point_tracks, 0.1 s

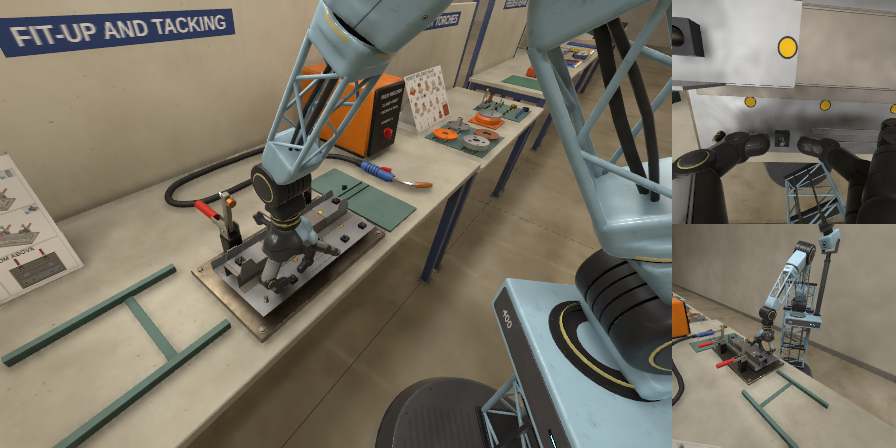R -102 127 735, -1 75 66, 65 -49 58, 32, tips 0 -29 158, 30 123 159, 0 26 160, -30 123 158. Base. Camera 1433, 5 -77 -64
0: (288.0, 240.2, 0.656)
1: (284.2, 282.6, 0.720)
2: (300.1, 269.7, 0.750)
3: (0.000, -0.029, 0.158)
4: (0.030, 0.123, 0.159)
5: (0.000, 0.026, 0.160)
6: (-0.030, 0.123, 0.158)
base: (0.000, 0.000, 0.000)

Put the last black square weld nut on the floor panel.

0: (287.9, 239.6, 0.655)
1: (284.1, 282.1, 0.719)
2: (300.0, 269.2, 0.749)
4: (0.030, 0.124, 0.157)
5: (0.000, 0.027, 0.160)
6: (-0.030, 0.124, 0.158)
